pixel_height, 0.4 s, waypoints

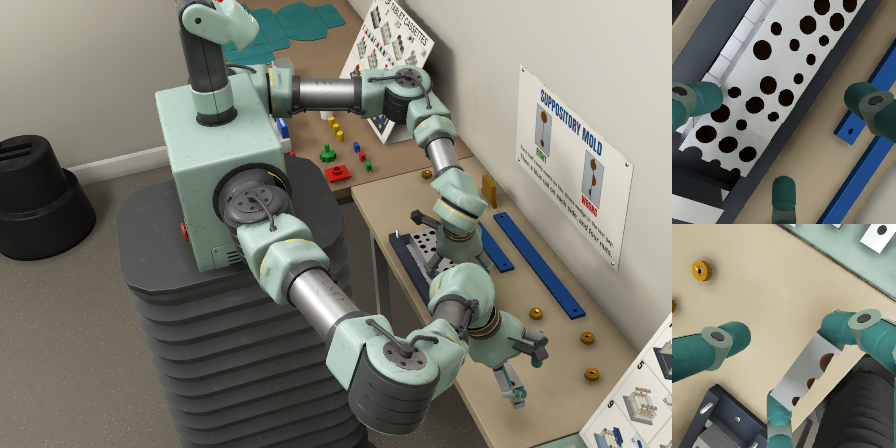R 202 1040 909, 41 90 12, -87 43 -24, 54, tips 0 -32 145, 34 15 146, -34 15 146. L 141 1075 1239, 3 90 43, 7 -43 90, 85, tips 0 50 147, 44 -25 147, -43 -25 147. Base. Camera 1164, -6 61 79, 100 10 0

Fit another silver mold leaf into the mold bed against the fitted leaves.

R516333127499553500485t500500500i489498498m511498498 L462236097491606506501t500500500i500500500m500500500 B500500500
